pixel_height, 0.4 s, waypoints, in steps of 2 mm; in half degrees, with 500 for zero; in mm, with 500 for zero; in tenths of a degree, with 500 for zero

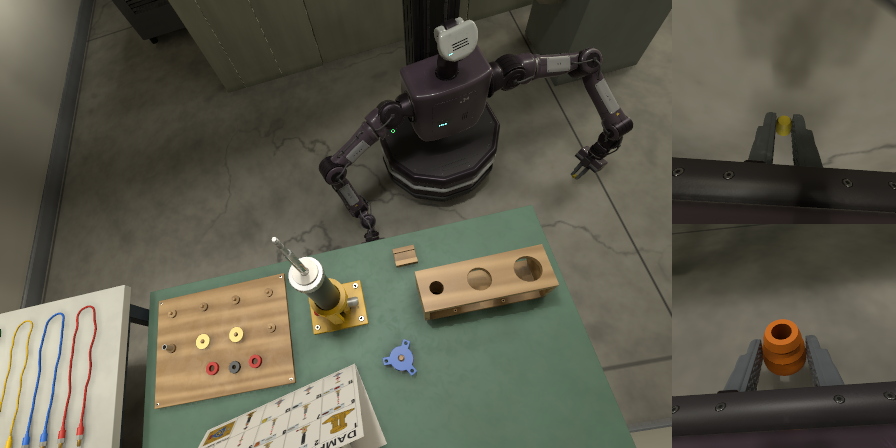R -161 1683 534, 14 45 -88, -99 0 -16, 43. L 735 1681 898, -36 91 -21, 52 0 -85, 15. Base. Camera 1745, -19 89 40, 98 21 0

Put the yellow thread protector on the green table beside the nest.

R375258080500500500490 L583162080500500500485 B500500500
